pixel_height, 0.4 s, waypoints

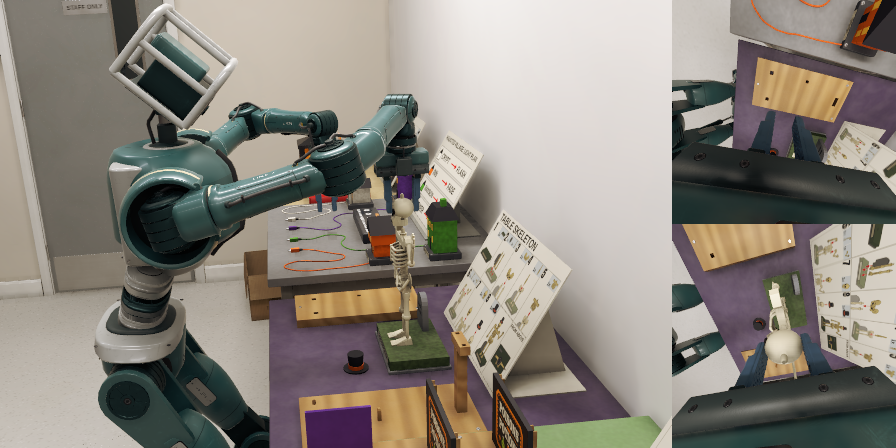R 120 438 1521, 0 100 0, 100 0 9, 46. L -49 502 1778, 0 100 0, 100 0 9, 25. Base. Camera 775, -2 30 96, 100 5 0

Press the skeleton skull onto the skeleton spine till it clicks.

R402214317500500500490 L326205272500500500500 B500500500
